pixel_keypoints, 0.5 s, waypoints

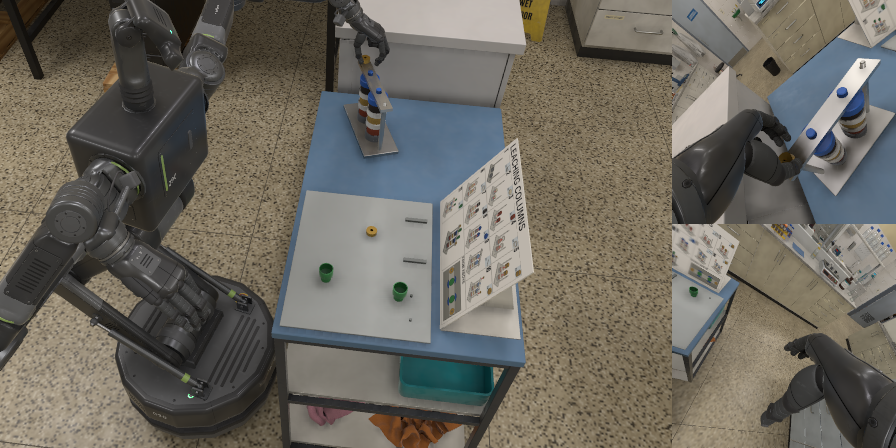R -270 127 1009, -4 65 76, 95 27 -18, 96, tips 15 -12 123, 21 106 124, 4 106 125, -13 107 122, -28 104 102. L 100 -496 1859, -3 65 75, -99 -13 7, 32, tips 24 -24 124, 24 -71 125, 6 -71 125, -10 -40 66, -21 -39 59. Base. Camera 1283, 3 -65 -76

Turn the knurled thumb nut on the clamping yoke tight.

R324545501305597501368628501 L544196508531247508551251508t488503500i500501500m500500500r500500500l500500500 B499500500
